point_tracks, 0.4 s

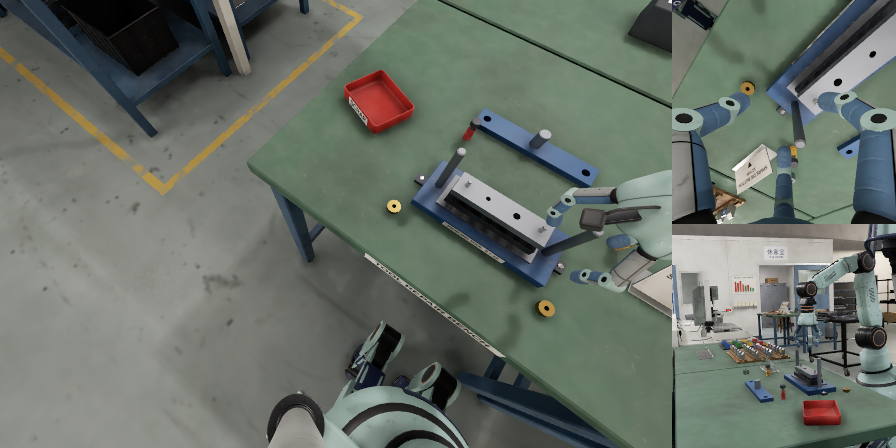R 346 29 395, 1 37 93, 40 -85 33, 76, tips 0 -46 146, 40 23 146, -40 23 146. Base. Camera 534, 0 -36 -93
0: (681.9, 207.9, 0.283)
1: (580.4, 275.8, 0.379)
2: (588.1, 214.7, 0.411)
3: (0.000, -0.046, 0.146)
4: (0.040, 0.023, 0.146)
5: (-0.040, 0.023, 0.146)
base: (0.000, 0.000, 0.000)

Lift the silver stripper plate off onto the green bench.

0: (614.7, 143.0, 0.322)
1: (532.9, 218.0, 0.418)
2: (551.8, 168.8, 0.449)
3: (0.000, -0.047, 0.146)
4: (0.041, 0.024, 0.146)
